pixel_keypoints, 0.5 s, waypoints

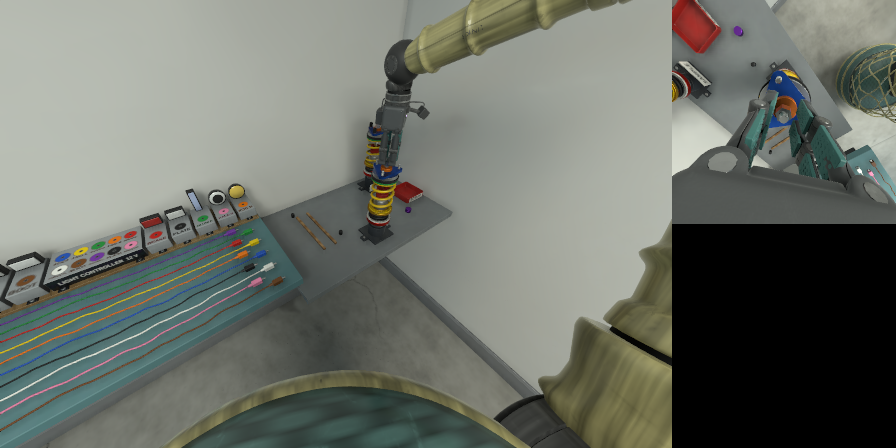R 159 -204 677, 1 74 68, -36 63 -69, 28. Base. Camera 1343, 0 -74 -67

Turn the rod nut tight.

R558336502545393503558404501 B500500500
